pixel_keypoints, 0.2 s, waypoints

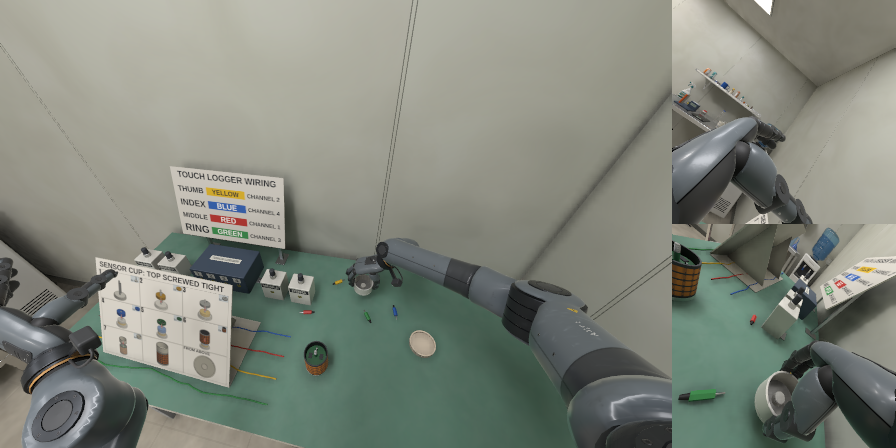R 94 209 854, 0 73 68, -96 -20 21, 58, tips 16 7 124, 27 81 125, 6 82 125, -13 40 58. L -433 78 382, -25 -60 76, 90 15 41, 96, tips 17 13 122, 29 -106 123, 6 -107 125, -18 -107 121. Base. Camera 777, 0 -76 -65

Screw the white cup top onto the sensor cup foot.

R525565444531595466512590453t501520498i499489499m500489498r500501498 L163688497272576498170569498 B500500500
